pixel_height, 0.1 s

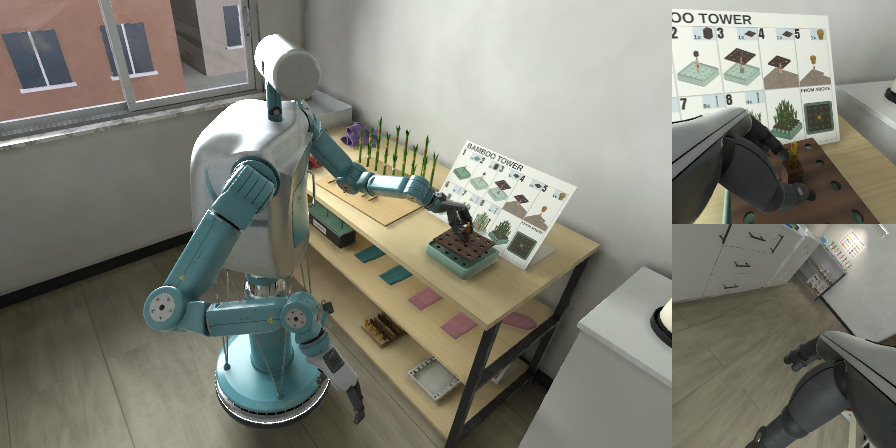R 26 821 523, -1 100 -1, 72 0 -69, 96, tips 15 -12 123, 21 106 124, 4 106 125. L 436 779 1082, 44 75 -50, -76 1 -65, 21, tips 16 -21 124, 15 -71 126, 7 -44 67. Base. Camera 879, 1 57 82, 100 -2 0

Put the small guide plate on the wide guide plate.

Rt500500500i500500500 L465232101500500500501t499500500i500499500m500500506
